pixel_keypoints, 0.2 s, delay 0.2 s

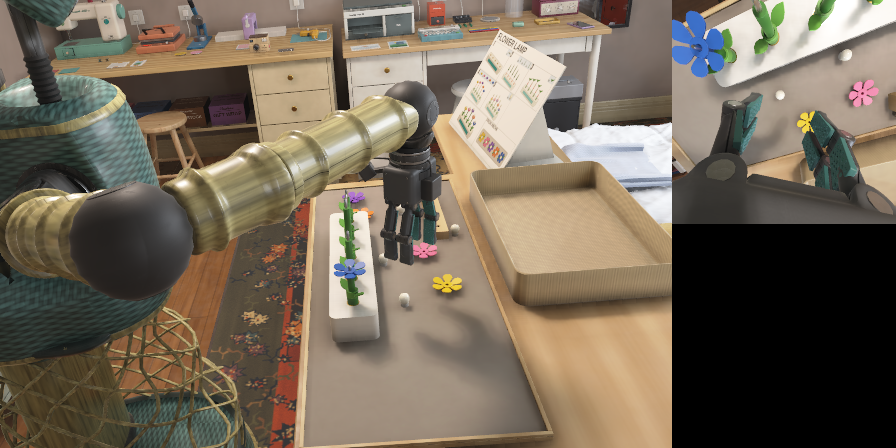R 126 31 1024, 7 88 47, 59 -42 69, 65. Base. Camera 673, -9 -87 -49

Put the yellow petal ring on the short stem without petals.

R606460550593568550619533547 B500500500
